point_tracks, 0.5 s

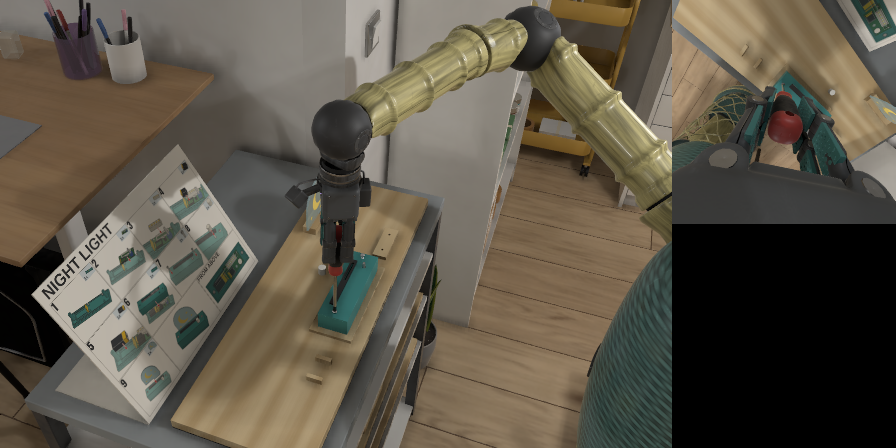R 1 34 1155, -3 74 68, -9 -67 73, 31. Camera 1026, 0 -75 -66
0: (338.1, 188.0, 1.074)
1: (337.1, 254.3, 1.136)
2: (334.3, 233.0, 1.174)

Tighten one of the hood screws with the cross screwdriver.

0: (335.0, 189.3, 1.079)
1: (330.5, 248.1, 1.153)
2: (338.8, 242.1, 1.164)
